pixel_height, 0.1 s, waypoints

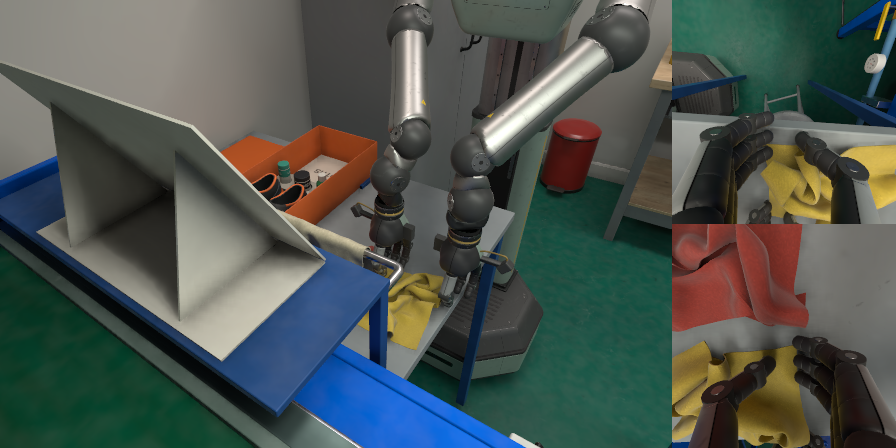R 79 693 737, 0 100 -1, 59 1 80, 19, tips 0 -18 144, 23 18 146, 0 18 146, -23 19 146. L 206 693 647, -2 100 1, -59 0 -81, 24, tips 0 22 145, 23 -20 146, 0 -20 146, -23 -19 146. Base. Camera 711, -3 61 79, 100 5 0

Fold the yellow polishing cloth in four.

R387265015501500500481t500520492i500489497m500489497r500489497 L452293015500500499501t500500500i500500500m500500500r500499500 B500500501
